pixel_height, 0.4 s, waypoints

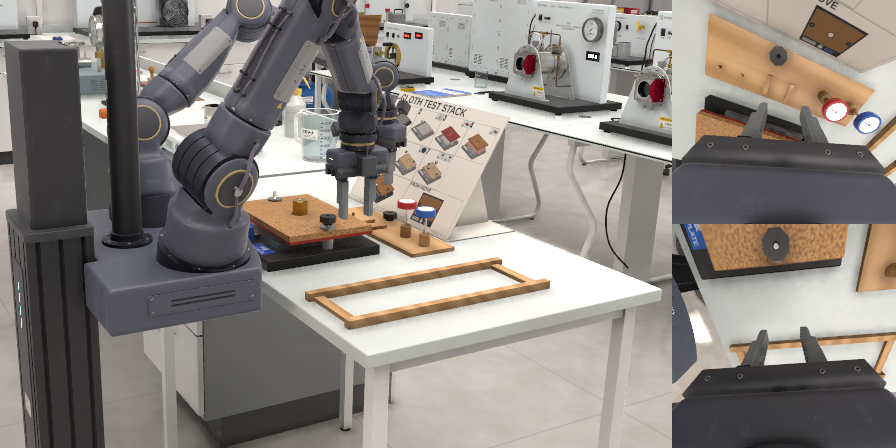R 48 466 1666, 0 100 0, 87 0 50, 45. L 105 467 1953, 0 100 0, 73 0 -68, 46. Base. Camera 593, 1 28 96, 100 -2 0

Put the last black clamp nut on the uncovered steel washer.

R332201123500500500500 L390188085500490500500 B500500500
